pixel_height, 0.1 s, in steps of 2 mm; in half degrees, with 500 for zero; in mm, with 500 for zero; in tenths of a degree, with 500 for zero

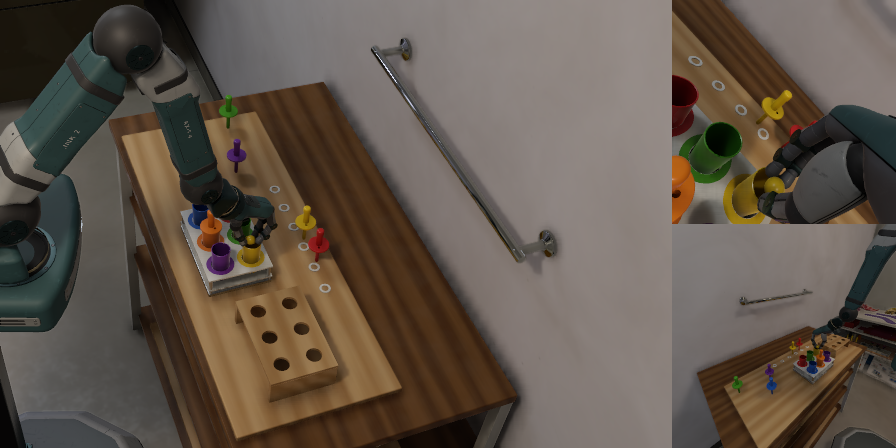R -25 1380 1261, 0 100 0, 87 0 49, 14, tips 15 31 124, 24 60 125, 7 60 126. Base. Camera 2302, 8 72 69, 99 -10 0

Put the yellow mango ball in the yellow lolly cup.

R250236462500500500497t500502500i499499500m500499500 B500500500
